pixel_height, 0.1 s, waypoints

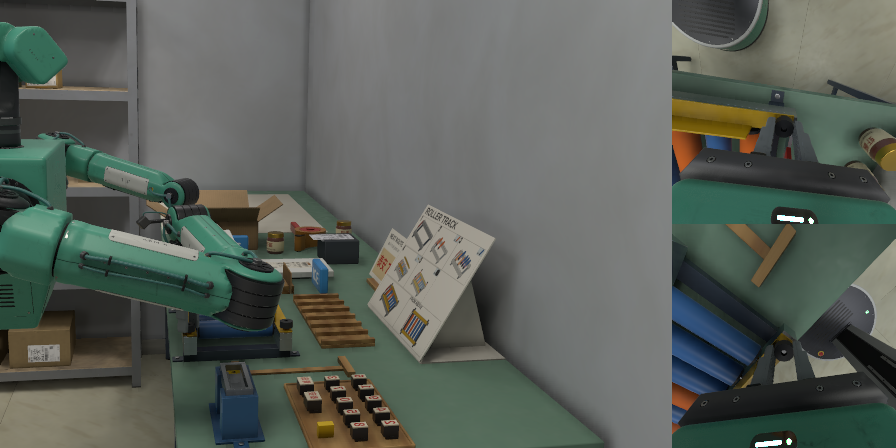R -282 518 1600, 0 100 1, -47 0 -88, 25. L -363 518 1963, 1 100 0, -19 0 98, 25. Base. Camera 600, 1 19 98, 100 -3 0

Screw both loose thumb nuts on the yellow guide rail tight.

R188322083500513500475 L180277082501512501475 B500500500
